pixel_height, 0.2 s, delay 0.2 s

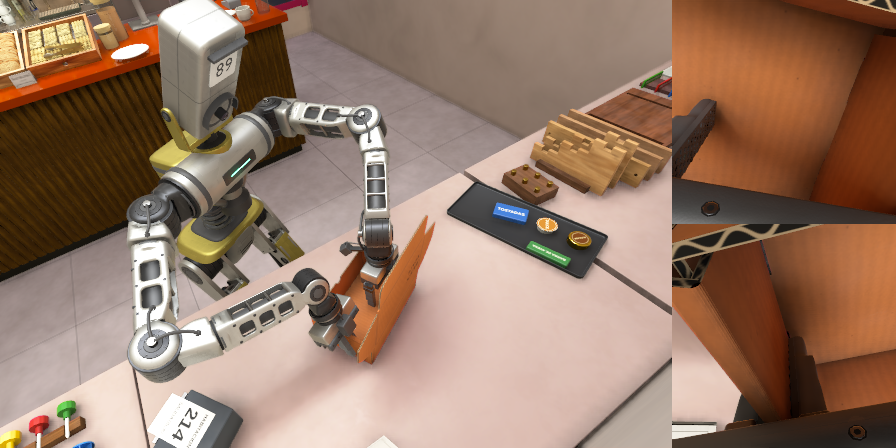R -56 800 373, 32 92 -21, 53 0 85, 9. L 26 814 542, 2 100 0, 54 -1 84, 98. Base. Camera 829, -8 72 69, 99 12 0

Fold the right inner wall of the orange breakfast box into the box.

R353353000501500501499 L380288000506501498501 B500500500
